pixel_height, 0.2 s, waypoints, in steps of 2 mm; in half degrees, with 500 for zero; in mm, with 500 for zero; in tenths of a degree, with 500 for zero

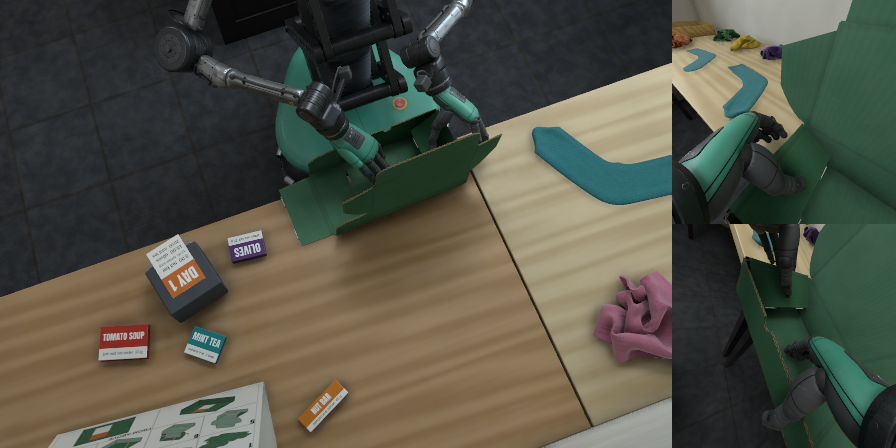R -20 1358 651, -7 100 3, 89 8 -45, 96, tips 15 -8 122, 21 104 125, 4 106 125, -13 107 122, -28 104 102. L 180 1321 651, -13 80 -59, -98 0 21, 69, tips 20 -4 124, 21 -84 125, 4 -91 125, -12 -93 122, -28 -98 106. Base. Camera 2180, -5 94 35, 100 5 0

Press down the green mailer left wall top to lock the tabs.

R358160404505500505488t499500500i500502500m501490503r500500500l500500500 L451148427506491494490t495494500i500505500m500505500r500505500l500503501 B500500500
